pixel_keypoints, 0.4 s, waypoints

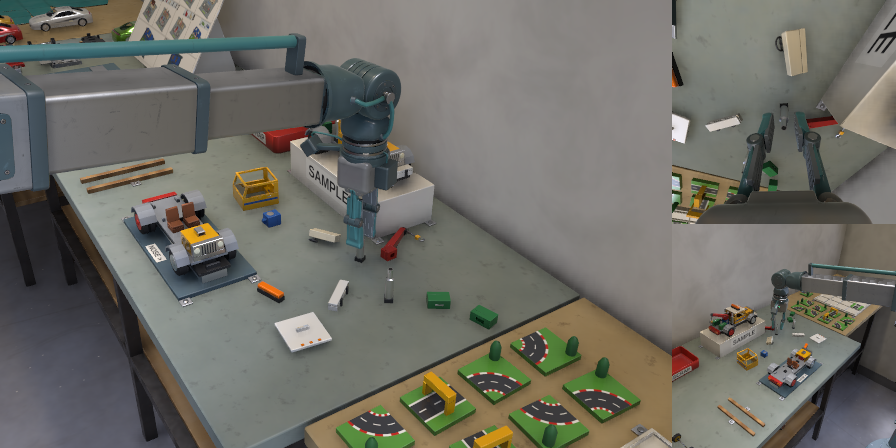R 39 12 1060, -1 85 52, 52 -44 73, 26. Base. Camera 620, 1 -85 -53

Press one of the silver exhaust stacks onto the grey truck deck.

R526430513521538523527529504 B500500500
